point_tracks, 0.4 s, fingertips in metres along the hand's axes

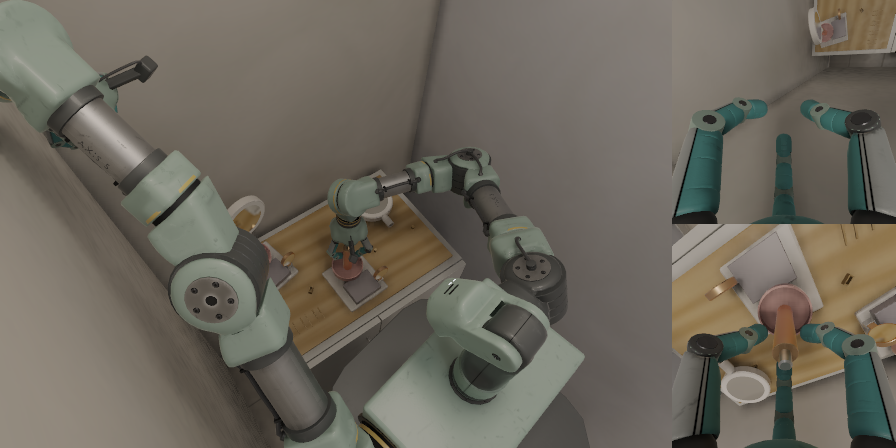R 32 66 1262, 2 53 85, -92 -33 22, 38, tips 0 -27 146, 24 14 146, -23 13 146. L -314 -130 660, -12 9 99, 84 54 5, 40, tips 0 28 147, 24 -14 146, -24 -14 147. Base. Camera 1265, -2 -52 -86
0: (347.5, 224.1, 1.160)
1: (357.4, 251.8, 1.256)
2: (337.2, 244.3, 1.269)
3 thumb: (0.000, -0.027, 0.146)
4 index: (0.024, 0.014, 0.146)
5 middle: (-0.023, 0.013, 0.146)
10: (69.4, 98.4, 0.541)
11: (125.3, 140.6, 0.661)
12: (87.8, 116.9, 0.658)
13 thumb: (0.000, 0.028, 0.147)
14 index: (0.024, -0.014, 0.146)
15 middle: (-0.024, -0.014, 0.147)
base: (0.000, 0.000, 0.000)

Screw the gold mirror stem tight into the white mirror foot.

0: (346.8, 224.1, 1.160)
1: (355.1, 241.4, 1.272)
2: (338.9, 254.8, 1.253)
3 thumb: (0.000, -0.027, 0.147)
10: (69.6, 98.2, 0.541)
11: (125.6, 140.5, 0.661)
12: (87.8, 116.7, 0.658)
15 middle: (-0.024, -0.014, 0.146)
